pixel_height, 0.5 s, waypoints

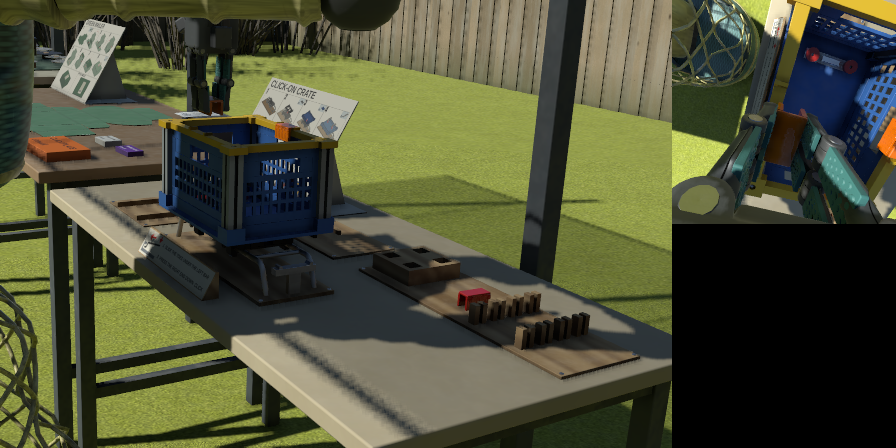R -209 244 1626, 0 100 0, 84 0 54, 25. Base. Camera 562, 1 27 96, 100 -5 0

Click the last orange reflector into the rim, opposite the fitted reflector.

R199112294501499501475 B500500500
